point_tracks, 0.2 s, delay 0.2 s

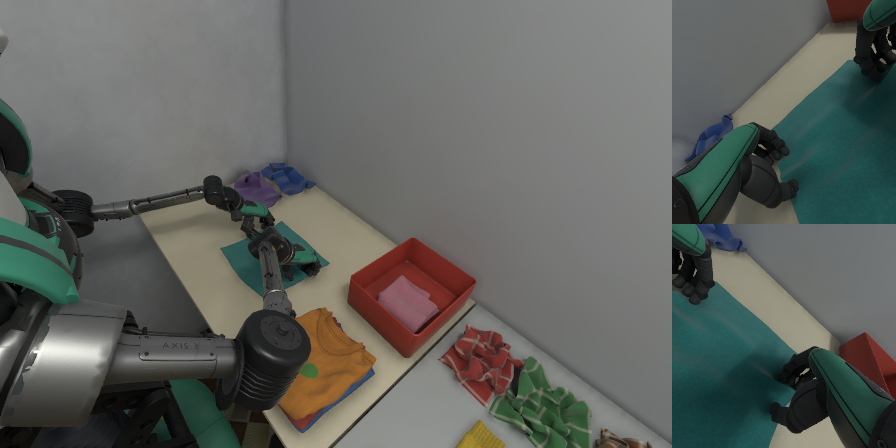R -108 138 910, -6 76 65, 67 -44 59, 35, tips 15 23 123, 21 72 125, 4 74 125, -13 70 122, -27 72 109. L -244 31 1023, -6 76 65, -82 34 -47, 37, tips 15 -22 124, 21 -74 125, 4 -75 125, -12 -71 122, -27 -74 110. Base. Camera 707, 8 -77 -63
0: (296.1, 240.9, 0.832)
1: (289.5, 276.9, 0.894)
2: (303.9, 266.5, 0.926)
3: (0.015, 0.023, 0.123)
4: (0.021, 0.072, 0.125)
5: (0.004, 0.074, 0.125)
6: (-0.013, 0.070, 0.122)
7: (-0.027, 0.072, 0.109)
10: (254.6, 202.6, 0.945)
11: (250.0, 235.9, 1.010)
12: (266.6, 229.7, 1.036)
13: (0.015, -0.022, 0.124)
14: (0.021, -0.074, 0.125)
15: (0.004, -0.075, 0.125)
16: (-0.012, -0.071, 0.122)
17: (-0.027, -0.074, 0.110)
base: (0.000, 0.000, 0.000)

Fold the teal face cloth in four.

0: (296.4, 242.5, 0.836)
1: (293.3, 275.8, 0.905)
2: (300.8, 270.4, 0.922)
3: (0.017, 0.041, 0.120)
4: (0.021, 0.062, 0.124)
5: (0.004, 0.068, 0.124)
6: (-0.013, 0.066, 0.122)
7: (-0.027, 0.068, 0.109)
10: (254.8, 204.0, 0.949)
11: (254.2, 235.6, 1.020)
12: (262.8, 232.3, 1.034)
13: (0.016, -0.039, 0.121)
14: (0.021, -0.064, 0.124)
15: (0.004, -0.068, 0.124)
16: (-0.012, -0.066, 0.122)
17: (-0.027, -0.067, 0.110)
